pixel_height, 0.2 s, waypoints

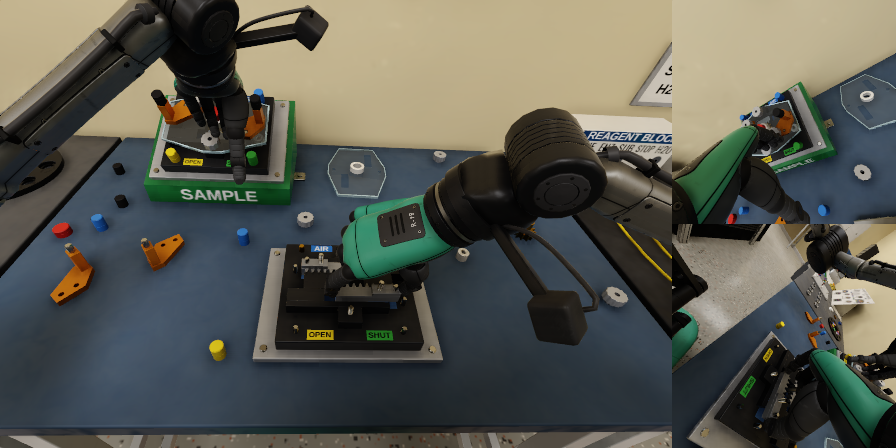R 58 315 227, 3 97 25, -100 5 -5, 47, tips 15 7 125, 14 92 126, 6 45 63, -10 43 56, -22 42 51. L -124 247 402, 0 100 0, 27 0 -96, 96, tips 15 12 123, 21 -106 124, 4 -106 126, -13 -107 122, -28 -104 102. Base. Head -16 32. Camera 380, 4 69 73, 100 -6 0

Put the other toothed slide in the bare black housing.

R370289062495500500485t500521498i501478500m500500500r500500500l501499501 L235149133500500500500t500500500i500500500m500499500 E499500
